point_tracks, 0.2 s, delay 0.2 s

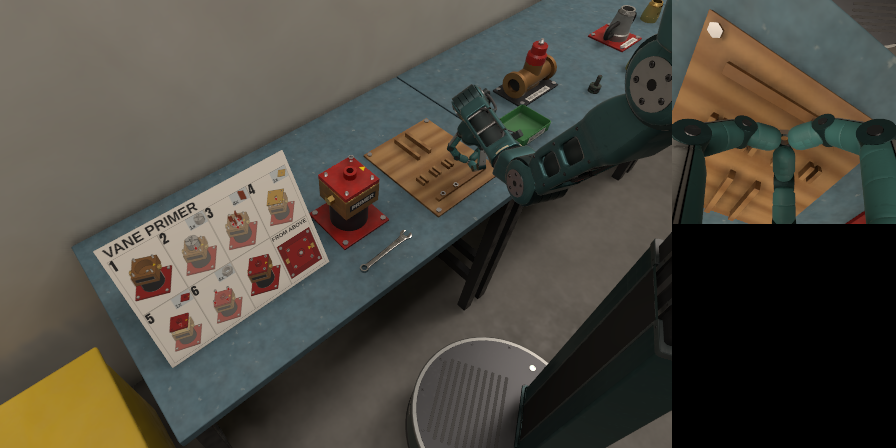R 354 -162 1245, 2 62 79, -74 54 -40, 8, tips 0 -12 136, 11 6 136, -10 6 136. Base. Camera 950, -2 -62 -78
0: (478.0, 127.0, 1.150)
1: (471.4, 159.6, 1.250)
2: (464.8, 164.6, 1.239)
3: (0.000, -0.012, 0.136)
4: (0.011, 0.006, 0.136)
5: (-0.010, 0.006, 0.136)
base: (0.000, 0.000, 0.000)

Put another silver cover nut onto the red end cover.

0: (464.1, 104.8, 1.079)
1: (457.3, 141.9, 1.177)
2: (452.9, 146.1, 1.168)
3: (0.000, -0.010, 0.134)
4: (0.008, 0.004, 0.134)
5: (-0.006, 0.003, 0.134)
